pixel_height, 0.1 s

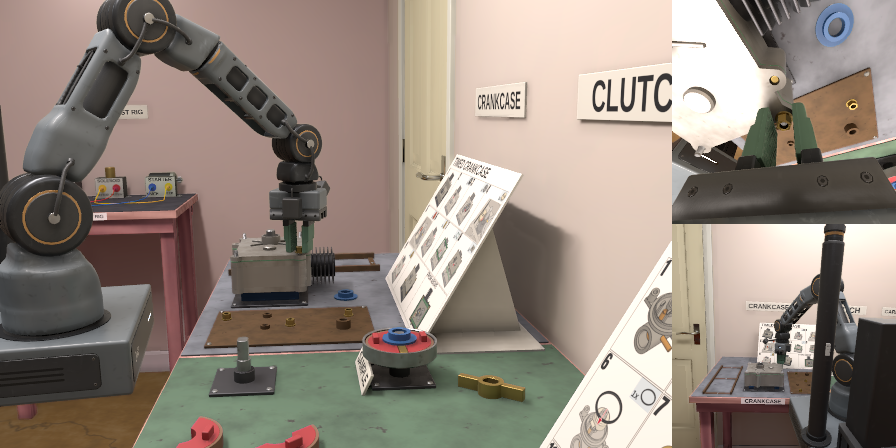R -73 245 1166, 0 100 0, 97 0 -24, 20. Base. Camera 354, 0 17 98, 100 2 0

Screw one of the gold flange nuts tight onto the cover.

R298244109500447500500 B500500500
